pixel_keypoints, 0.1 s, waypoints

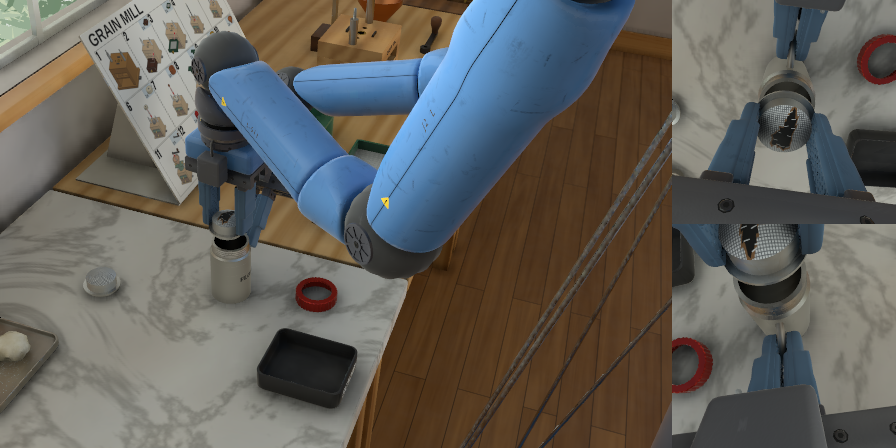R -128 18 1189, -29 95 -13, -94 -25 24, 6. L -145 -9 1105, -7 81 59, 91 29 -29, 40. Base. Camera 783, 7 -81 -59

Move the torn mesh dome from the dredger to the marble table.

R435400500417519501404514499 L383366491403492491367474491 B500500500
